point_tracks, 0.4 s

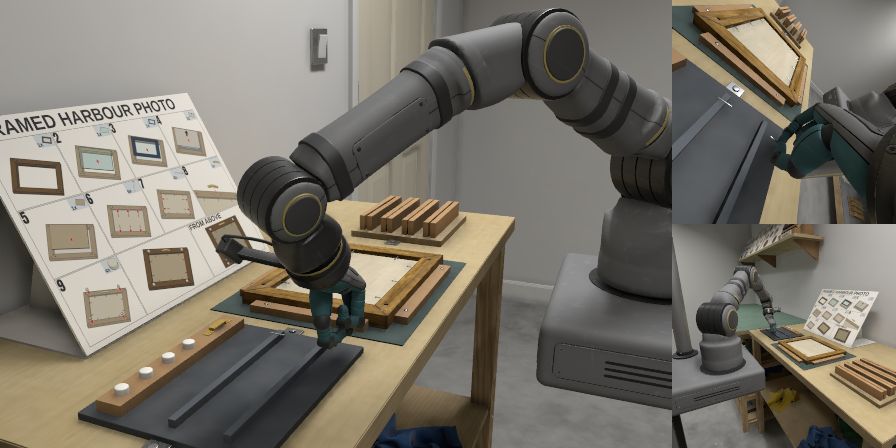R 3 134 725, 0 96 27, 58 -22 78, 0, tips 15 33 91, 16 44 92, 5 37 55. Base. Camera 352, 0 -96 -27
0: (338.0, 240.3, 0.693)
1: (332.5, 347.8, 0.718)
2: (343.0, 341.2, 0.733)
3: (0.015, 0.033, 0.091)
4: (0.016, 0.044, 0.092)
5: (0.005, 0.037, 0.055)
base: (0.000, 0.000, 0.000)

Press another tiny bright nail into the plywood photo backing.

0: (337.7, 218.4, 0.729)
1: (334.3, 321.5, 0.753)
2: (340.6, 314.9, 0.771)
3: (0.015, 0.036, 0.089)
4: (0.017, 0.040, 0.090)
